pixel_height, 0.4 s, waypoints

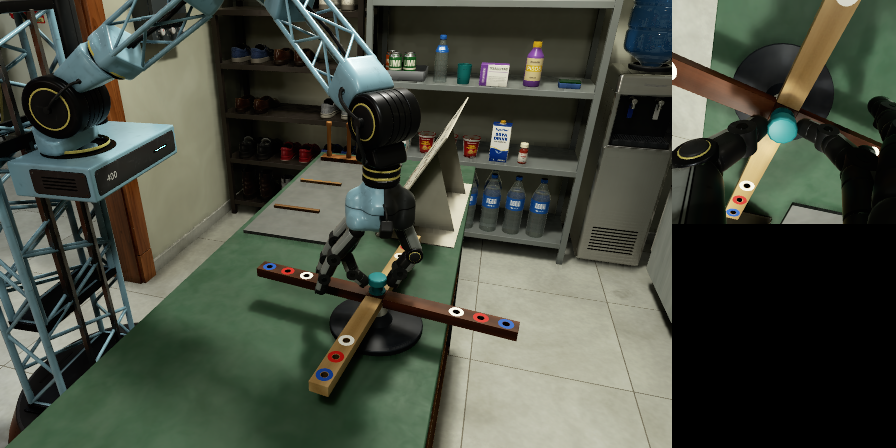R 69 464 728, 0 100 1, -100 0 3, 28, tips 0 -29 176, 30 95 176, 0 23 178, -30 97 175. Base. Camera 574, 0 45 89, 100 0 0

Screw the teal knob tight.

R376275109500463500504t500498500i500500500m500502500r500501500 B500500500
